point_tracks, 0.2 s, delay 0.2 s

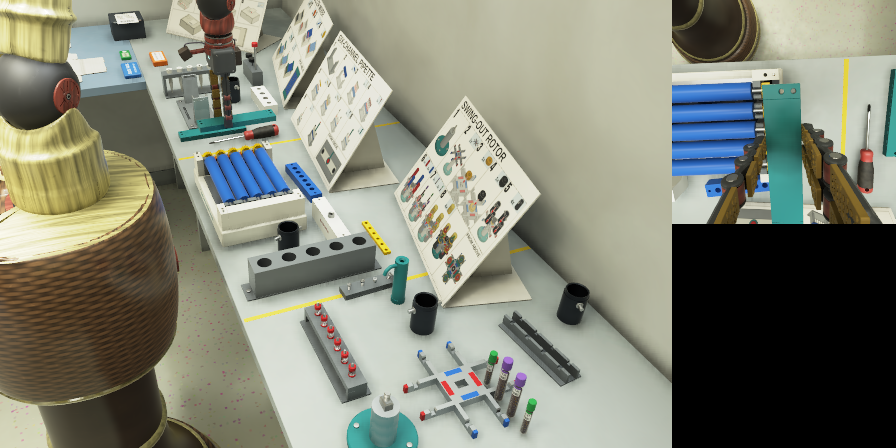R -271 -268 1562, -3 80 59, -38 -56 74, 40. Base. Camera 886, 3 -81 -59
0: (220.3, 67.2, 1.490)
1: (227.4, 119.0, 1.539)
2: (221.3, 108.5, 1.584)
base: (0.000, 0.000, 0.000)

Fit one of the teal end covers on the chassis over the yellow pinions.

0: (218.8, 88.0, 1.457)
1: (225.6, 139.6, 1.508)
2: (220.3, 130.0, 1.546)
